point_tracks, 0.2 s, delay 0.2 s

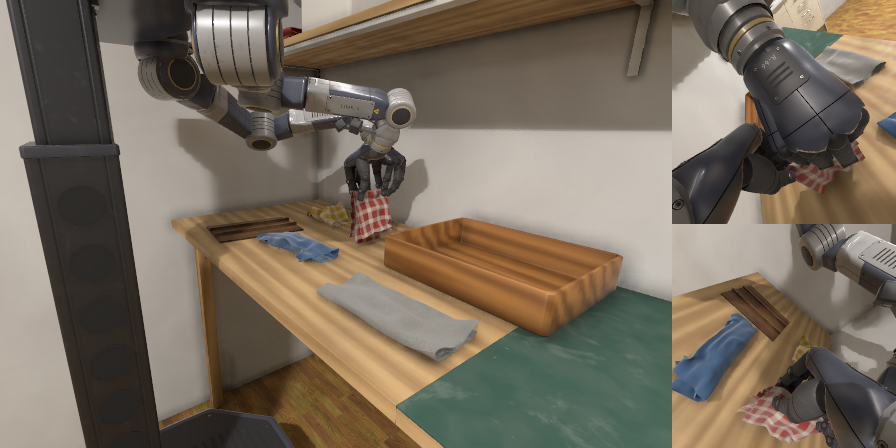R 53 -74 914, -1 96 27, -62 -22 75, 1, tips 15 34 125, 21 50 125, 4 50 125, -13 47 122, -27 49 109. L 130 -89 965, -1 96 27, -62 -21 76, 0, tips 15 -36 126, 21 -51 126, 3 -50 127, -13 -47 122, -28 -49 109. Base. Camera 1070, 1 -96 -27
0: (357.2, 145.6, 0.882)
1: (358.6, 194.4, 0.906)
2: (353.2, 193.1, 0.922)
3: (0.015, 0.034, 0.125)
4: (0.021, 0.050, 0.125)
5: (0.004, 0.050, 0.125)
6: (-0.013, 0.047, 0.122)
7: (-0.027, 0.049, 0.109)
10: (385.3, 144.3, 0.933)
11: (380.8, 189.4, 0.972)
12: (386.1, 190.5, 0.957)
13: (0.015, -0.036, 0.126)
14: (0.021, -0.051, 0.126)
15: (0.003, -0.050, 0.127)
16: (-0.013, -0.047, 0.122)
17: (-0.028, -0.049, 0.109)
base: (0.000, 0.000, 0.000)

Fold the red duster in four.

0: (365.9, 142.2, 0.854)
1: (367.0, 192.6, 0.879)
2: (361.5, 191.4, 0.894)
3: (0.017, 0.049, 0.120)
4: (0.020, 0.041, 0.122)
5: (0.004, 0.045, 0.123)
10: (394.6, 141.0, 0.904)
11: (389.6, 187.6, 0.944)
12: (395.2, 188.7, 0.929)
13: (0.016, -0.056, 0.119)
14: (0.020, -0.043, 0.123)
15: (0.004, -0.043, 0.124)
17: (-0.028, -0.050, 0.109)
